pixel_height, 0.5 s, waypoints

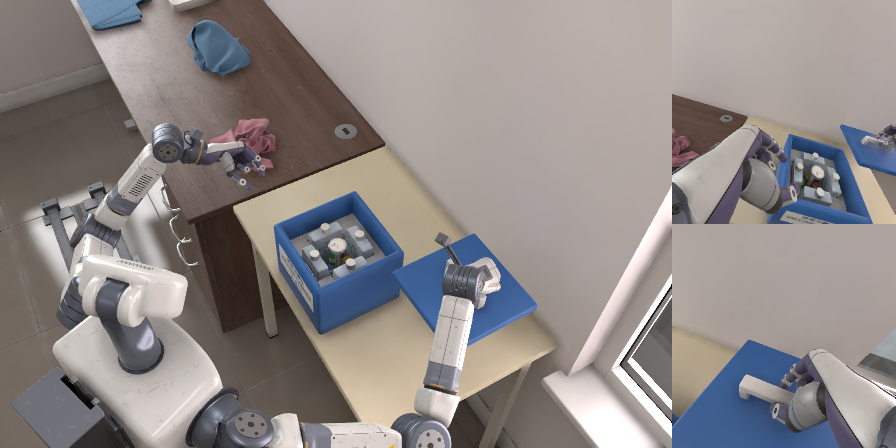R 297 1304 914, -19 92 36, 88 -1 47, 9, tips 16 30 124, 16 61 126, 7 45 62, -10 42 56, -22 42 51. L -207 1196 1135, 63 64 -44, -57 0 -82, 20, tips 15 -22 124, 15 -71 125, 6 -43 74, -10 -41 66, -21 -39 59. Base. Camera 1557, -1 77 64, 100 1 0

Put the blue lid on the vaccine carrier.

R409249335500500501491t502515496i502484495m500500500r500499501l500500500 L253178361500500500499t501500500i500500500m500500500r500500499l500499499 B500500500
